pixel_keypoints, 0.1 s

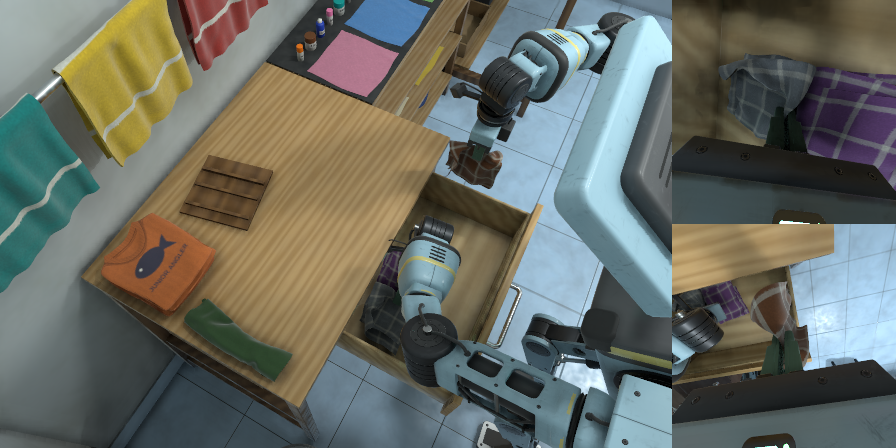R 310 -155 1088, 2 48 88, 48 -77 41, 4. L 153 180 1220, -29 76 59, 39 -46 79, 3. Base. Camera 1811, -2 -48 -88

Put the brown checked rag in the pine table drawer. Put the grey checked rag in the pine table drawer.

R655337500638400499644384501 L580557501564602505559616495
